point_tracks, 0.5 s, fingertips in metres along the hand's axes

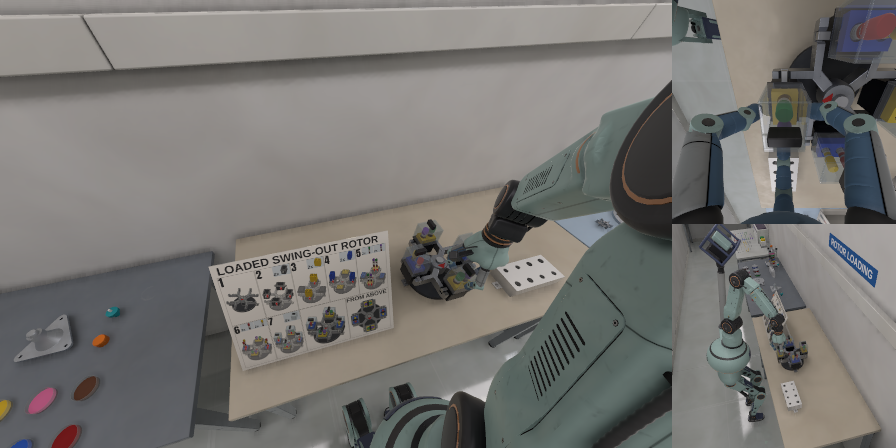R 352 134 600, 1 69 73, 26 -71 66, 54, tips 0 -34 146, 31 18 146, -30 17 147. Base. Camera 683, 0 -69 -73
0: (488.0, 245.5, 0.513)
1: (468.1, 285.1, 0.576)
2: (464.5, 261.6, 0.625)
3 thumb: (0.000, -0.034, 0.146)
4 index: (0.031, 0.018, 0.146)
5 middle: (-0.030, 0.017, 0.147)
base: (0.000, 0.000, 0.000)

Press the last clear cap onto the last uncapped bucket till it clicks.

0: (487.3, 246.3, 0.515)
1: (467.2, 283.2, 0.583)
2: (464.3, 264.4, 0.622)
3 thumb: (0.000, -0.031, 0.146)
4 index: (0.028, 0.014, 0.146)
5 middle: (-0.028, 0.015, 0.146)
